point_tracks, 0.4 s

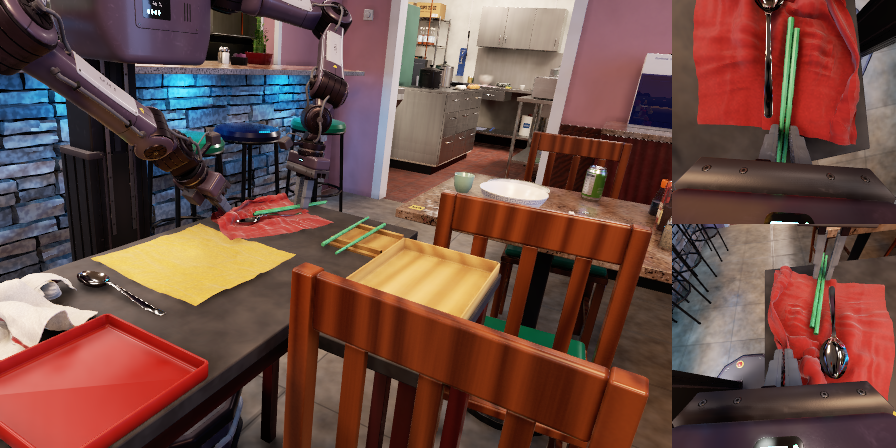R -257 -39 1116, 31 50 81, 85 24 -46, 2. L -87 -54 1223, -18 96 23, -66 -29 69, 15. Base. Camera 379, 8 -94 -33
0: (194.5, 175.7, 1.018)
1: (219.2, 204.8, 1.121)
2: (226.3, 206.9, 1.111)
10: (308.7, 154.1, 1.195)
11: (296.2, 199.5, 1.235)
12: (304.8, 203.2, 1.211)
base: (0.000, 0.000, 0.000)

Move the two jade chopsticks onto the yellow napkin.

0: (194.4, 175.8, 1.019)
1: (216.5, 204.1, 1.125)
2: (228.9, 207.8, 1.108)
10: (308.7, 154.1, 1.195)
11: (296.8, 199.7, 1.233)
12: (304.2, 202.9, 1.213)
